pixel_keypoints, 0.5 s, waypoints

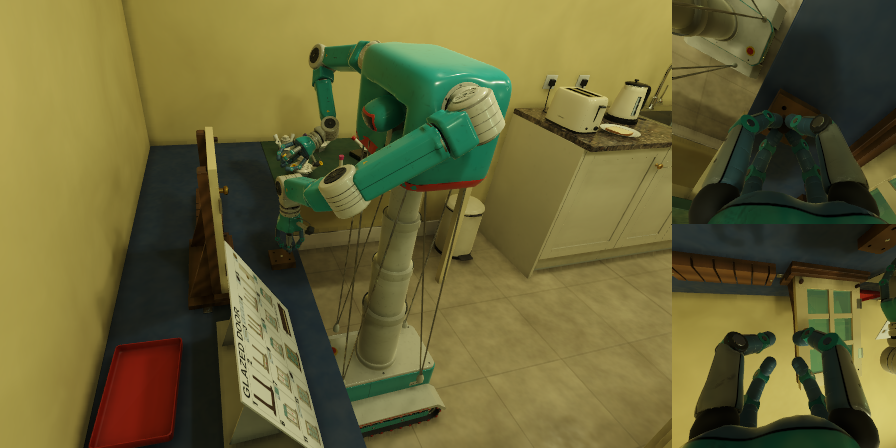R -184 -215 1394, -76 61 -22, 16 -15 -97, 30, tips 0 -22 123, 22 0 123, 0 22 123, -22 0 123. L -145 71 1246, -7 84 55, 3 55 -84, 9, tips 0 11 123, 11 0 123, 0 -11 123, -11 0 123. Base. Camera 1585, 7 -83 -55

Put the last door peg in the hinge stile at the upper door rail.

R473379500447412504447403496i500500500m500500500r500500500 L459452406438499409437492402t500492496i487500493m500513493r513500493 B500500500
